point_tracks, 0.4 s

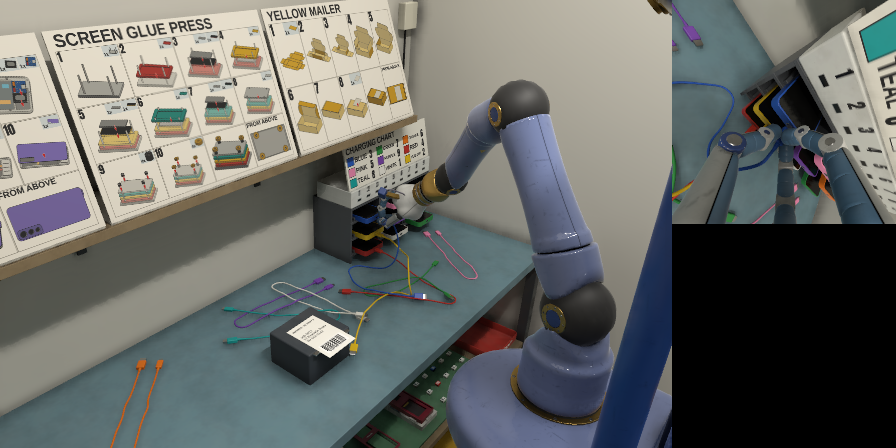R 122 -18 1424, -53 33 78, 40 -71 58, 4, tips 0 -12 147, 4 3 142, -10 9 147. Base. Camera 759, 0 -89 -45
0: (412.6, 198.8, 1.331)
1: (380.9, 219.3, 1.417)
2: (384.2, 212.6, 1.431)
3: (0.000, -0.012, 0.147)
4: (0.004, 0.003, 0.142)
5: (-0.010, 0.009, 0.147)
base: (0.000, 0.000, 0.000)

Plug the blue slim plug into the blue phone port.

0: (410.9, 198.8, 1.334)
1: (379.7, 218.7, 1.422)
2: (382.4, 213.2, 1.433)
3: (0.000, -0.004, 0.144)
4: (0.003, 0.002, 0.142)
5: (-0.002, 0.001, 0.142)
